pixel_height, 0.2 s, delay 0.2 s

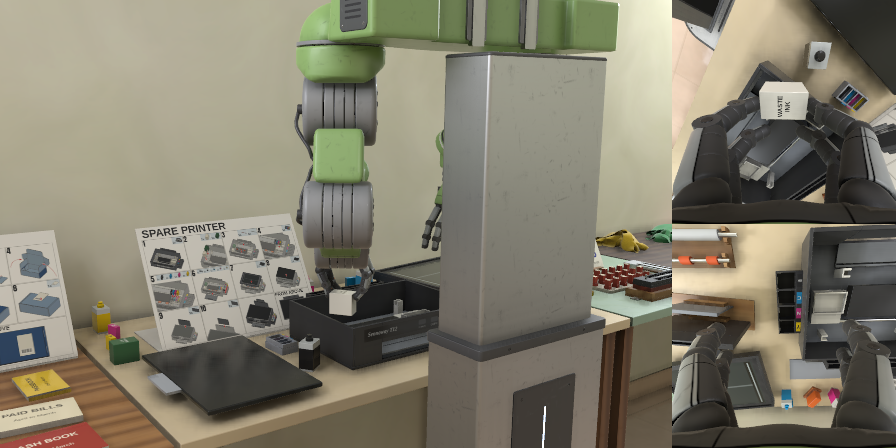R 293 354 1781, 0 100 0, -83 0 -56, 126, tips 18 -74 147, 18 74 147, -18 74 147, -18 -74 147. L 21 408 1507, -1 100 -1, -94 0 34, 46, tips 19 30 147, 18 -32 147, -18 -24 146, -18 23 146. Base. Camera 567, 0 17 99, 100 0 0

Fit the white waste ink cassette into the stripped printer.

R451241213500500500500 L347288159500536500485t500490498i500513497m500505498r500495498 B500500500
